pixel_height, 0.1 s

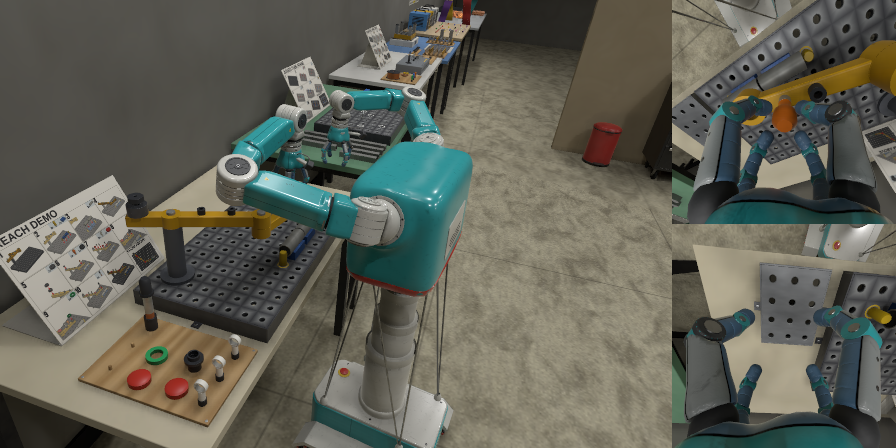R 53 689 1663, -1 100 0, -85 -1 -52, 80, tips 0 -47 123, 47 0 123, 0 47 123, -47 0 123. L -90 637 1288, 1 100 1, -7 1 -100, 37, tips 0 25 123, 25 0 123, 0 -26 123, -26 0 123. Base. Camera 868, 4 50 86, 100 -7 0

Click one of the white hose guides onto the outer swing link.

R336158179500500500499i501500500m500500500r500500500 L287178260500497500501t500500500i500500500m500500500r500500500 B500500500
